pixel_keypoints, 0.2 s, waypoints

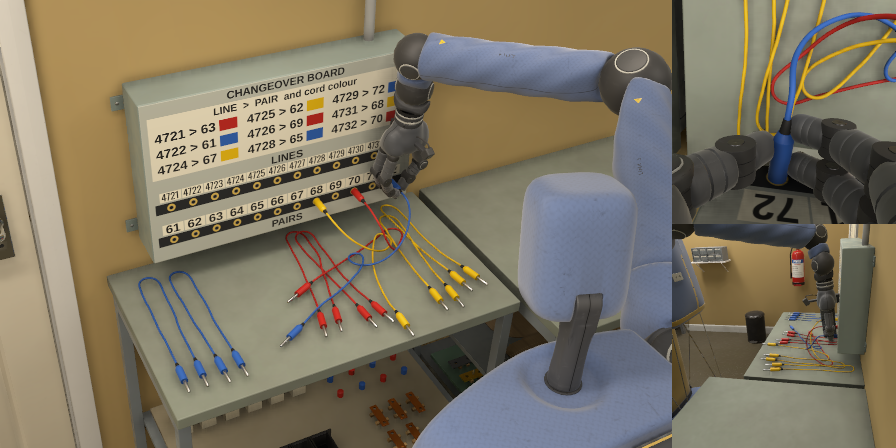R 134 -86 2092, -9 73 68, -84 31 -45, 7, tips 0 -17 175, 15 12 177, -15 12 178. Base. Camera 1312, 3 -80 -60

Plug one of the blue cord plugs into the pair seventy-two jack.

R567377500565437502552443500t500495502i500509501m500509500 B500500500
